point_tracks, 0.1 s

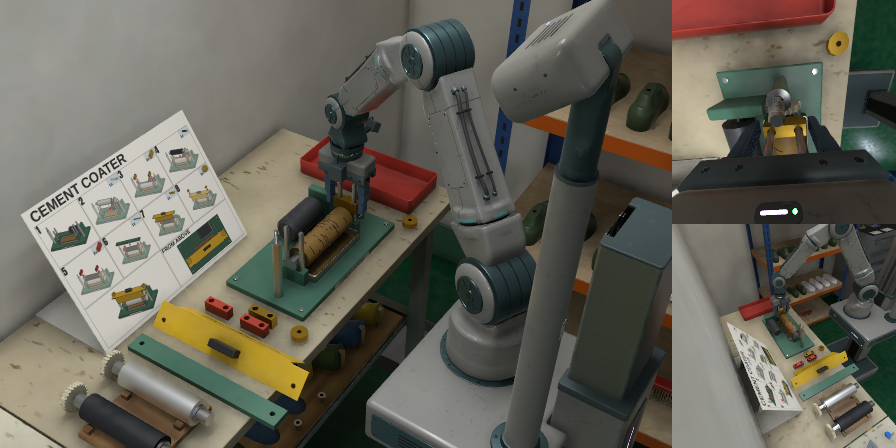R 22 -47 1856, 0 79 62, 83 34 -43, 68. Base. Camera 1208, 1 -78 -62
0: (346.0, 152.7, 1.781)
1: (328.2, 193.8, 1.875)
2: (363.4, 207.7, 1.836)
base: (0.000, 0.000, 0.000)

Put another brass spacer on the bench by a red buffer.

0: (346.0, 152.8, 1.781)
1: (331.4, 195.2, 1.871)
2: (360.0, 206.2, 1.840)
